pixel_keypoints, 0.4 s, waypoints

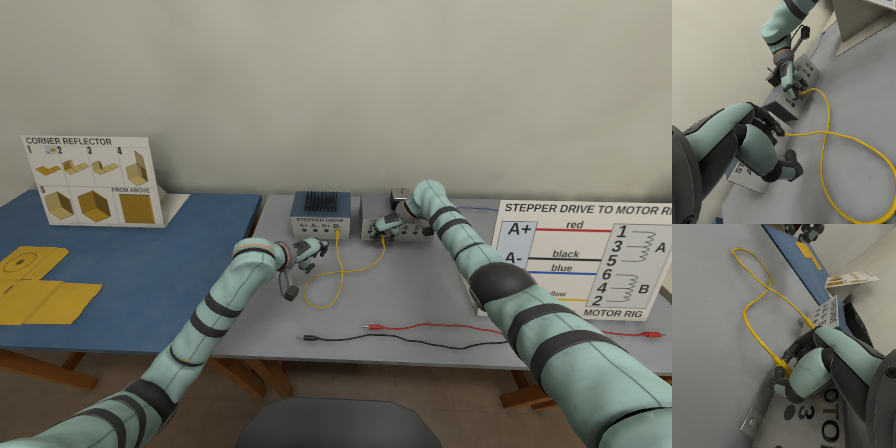R 145 53 734, 1 67 74, -100 -3 4, 0, tips 17 30 90, 16 47 91, 5 38 53. L -47 95 599, 19 51 84, -62 72 -29, 14, tips 14 -21 90, 15 -58 91, 5 -37 62. Base. Camera 598, 0 -70 -71

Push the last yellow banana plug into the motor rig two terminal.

R552488493546520511542519510t503520488i504480485m500500500 L467522500476563498486545502t500500500i500500500m500500499 B500500500
